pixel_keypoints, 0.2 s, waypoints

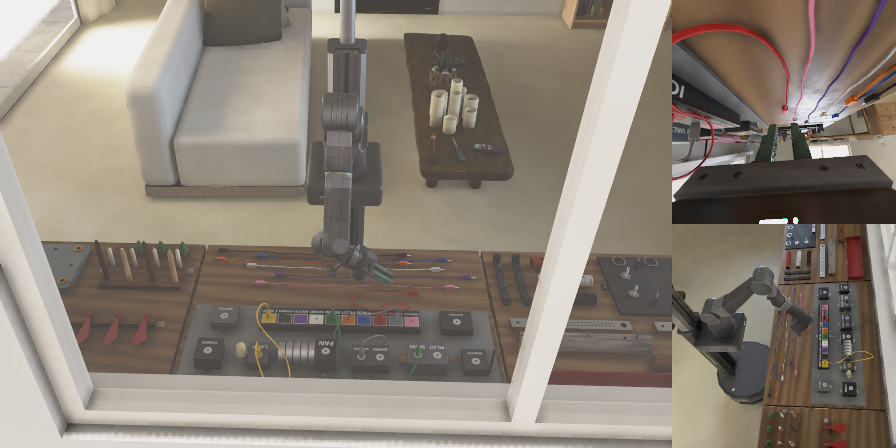R 155 162 1968, 81 47 35, 2 -63 78, 19. Base. Camera 1422, 0 -78 -63

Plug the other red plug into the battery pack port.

R519554504551588503550575503 B500500500
